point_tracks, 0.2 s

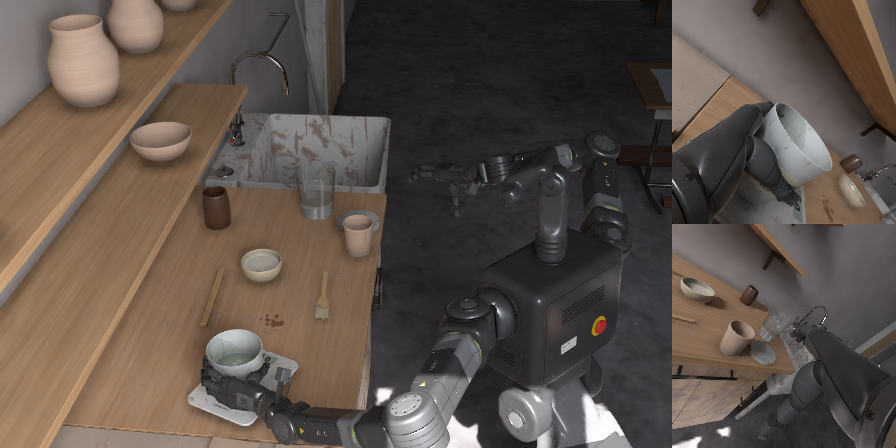R 259 -69 2087, -32 64 70, -75 -62 22, 96, tips 15 -30 113, 21 123 113, 4 124 114, -12 124 110, -29 120 89. L -217 300 1698, -16 -44 88, 99 -4 16, 96, tips 0 19 118, 28 -110 119, 1 -107 120, -21 -104 118, -45 -97 104. Camera 2152, -2 -84 -54
0: (451.0, 166.0, 2.004)
1: (449.0, 210.5, 2.074)
2: (415.1, 183.9, 2.100)
3: (0.015, -0.030, 0.113)
4: (0.021, 0.123, 0.113)
5: (0.004, 0.124, 0.114)
6: (-0.012, 0.124, 0.110)
7: (-0.029, 0.120, 0.089)
10: (237.7, 396.2, 1.592)
11: (261.6, 359.1, 1.707)
12: (207.8, 362.9, 1.689)
13: (0.000, 0.019, 0.118)
14: (0.028, -0.110, 0.119)
15: (0.001, -0.107, 0.120)
16: (-0.021, -0.104, 0.118)
17: (-0.045, -0.097, 0.104)

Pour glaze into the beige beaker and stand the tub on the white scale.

0: (451.1, 166.0, 2.004)
1: (449.0, 210.5, 2.074)
2: (415.1, 183.9, 2.100)
4: (0.021, 0.124, 0.112)
5: (0.004, 0.123, 0.115)
6: (-0.012, 0.123, 0.110)
10: (237.9, 395.2, 1.593)
11: (261.8, 358.2, 1.708)
12: (208.1, 362.0, 1.690)
13: (-0.004, -0.014, 0.124)
14: (0.032, -0.094, 0.122)
15: (0.004, -0.095, 0.120)
16: (-0.021, -0.092, 0.120)
17: (-0.044, -0.084, 0.108)
